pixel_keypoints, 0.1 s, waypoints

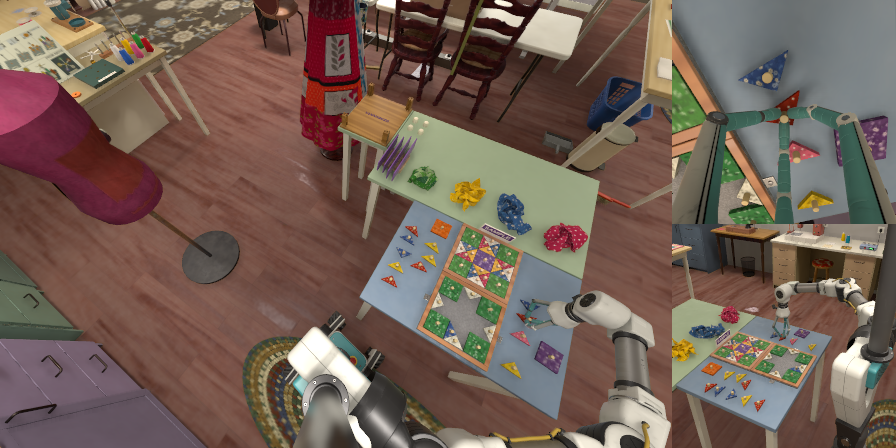R 743 367 941, 1 45 89, 14 88 -45, 9, tips 0 -11 199, 10 6 199, -9 5 199. Base. Camera 1035, -1 -46 -89

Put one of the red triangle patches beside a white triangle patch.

R721633457694635459697643464t500503499i496498499m503498499 B500500500
